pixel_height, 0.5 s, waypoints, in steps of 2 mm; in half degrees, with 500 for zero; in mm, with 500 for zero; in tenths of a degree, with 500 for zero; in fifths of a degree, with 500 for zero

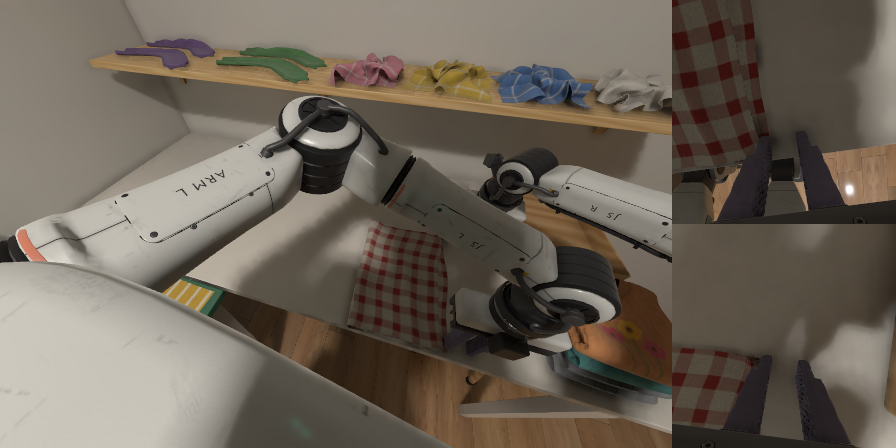R 315 470 364, 3 97 24, 96 4 -28, 28. L 237 473 104, -1 100 0, 96 1 -29, 28. Base. Head 24 49. Camera 1279, 0 76 65, 100 0 0

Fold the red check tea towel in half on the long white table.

R456234407500500500503 L462344406500500500503 B500500500 E499500
